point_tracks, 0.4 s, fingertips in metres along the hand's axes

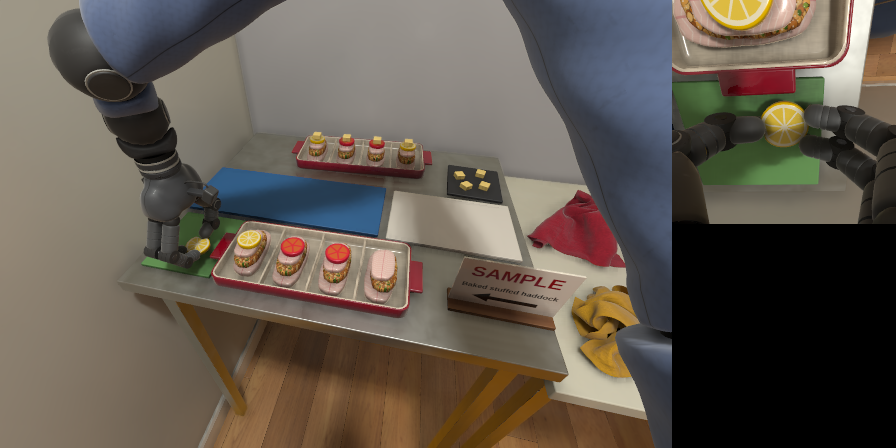R -271 43 606, 1 73 68, -32 65 -69, 32, tips 0 -28 158, 15 27 160, -15 25 160. Base. Head -2 41. Camera 474, 0 -75 -66
0: (174.6, 197.0, 0.524)
1: (204.9, 236.2, 0.624)
2: (188.3, 254.7, 0.588)
3 thumb: (0.000, -0.028, 0.158)
4 index: (0.015, 0.027, 0.160)
5 middle: (-0.015, 0.025, 0.160)
base: (0.000, 0.000, 0.000)
head: (-0.040, 0.723)

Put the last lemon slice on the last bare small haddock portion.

0: (208.0, 177.6, 0.487)
1: (233.7, 223.6, 0.585)
2: (219.2, 241.1, 0.551)
3 thumb: (0.000, -0.027, 0.158)
4 index: (0.015, 0.024, 0.159)
